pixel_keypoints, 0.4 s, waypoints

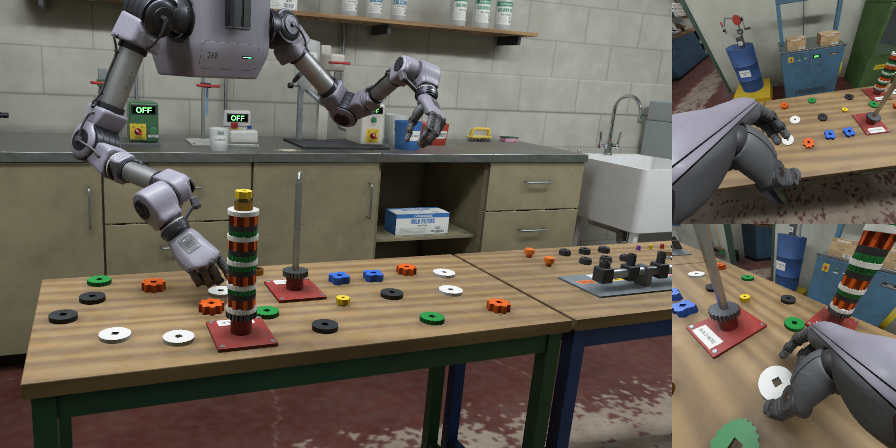R -257 129 1366, 25 80 55, 68 26 -69, 43, tips 15 7 124, 24 85 125, 5 43 74, -11 40 66, -27 38 59. L 218 -233 1715, -45 89 0, -55 -28 79, 45, tips 15 -17 124, 23 -77 125, 5 -77 125, -11 -40 66, -27 -38 59. Base. Camera 493, 6 -97 -24

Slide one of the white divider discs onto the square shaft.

R362523501375579502391595499t500500500i500500500m500500500r500500500l500500500 L597315500t500500500i500500500r500500500l500500500 B500500500
